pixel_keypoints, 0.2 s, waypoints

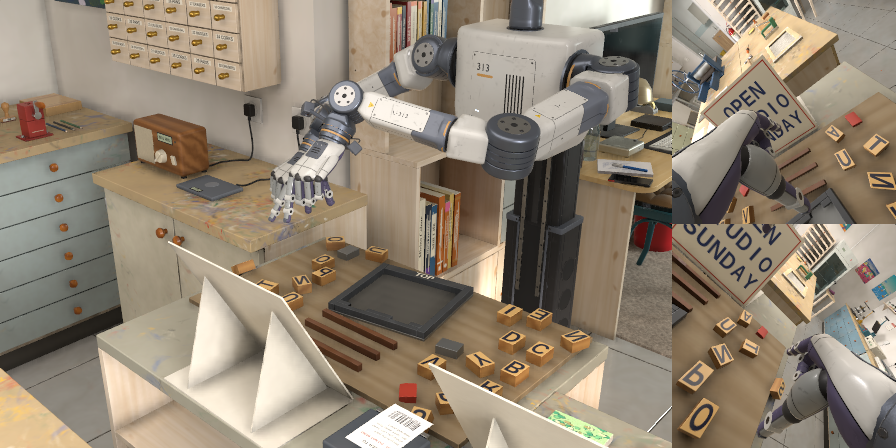R -103 -26 1768, -16 93 34, -65 16 -74, 72, tips 15 -12 123, 15 106 124, 6 44 74, -10 40 66, -22 39 60. L -53 -30 1543, 2 92 39, 70 -29 65, 72, tips 15 12 123, 15 -105 124, 6 -44 74, -10 -40 66, -21 -39 60. Base. Camera 825, -2 -92 -39

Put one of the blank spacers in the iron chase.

R468413493472485491447492493t500500500i500500500m500500501r500500500l501499500 L470389500490465501454487499t500500500i500500500m500500500r500500501l500500500 B500501500
